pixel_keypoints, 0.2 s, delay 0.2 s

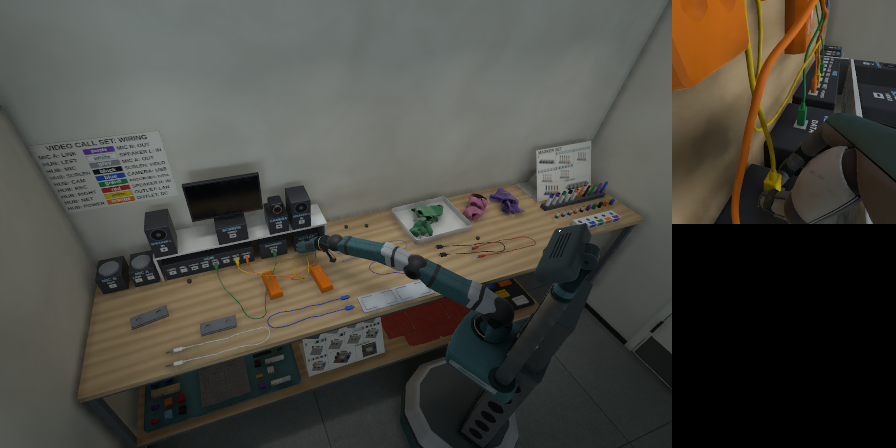R -163 107 1748, -27 -4 96, -95 16 -26, 3, tips 18 34 124, 16 58 125, 7 45 62. Base. Camera 1282, 3 -75 -66

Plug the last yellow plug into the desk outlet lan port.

R470536498469531499462533497t499492500i499507500m500499505 B500500500
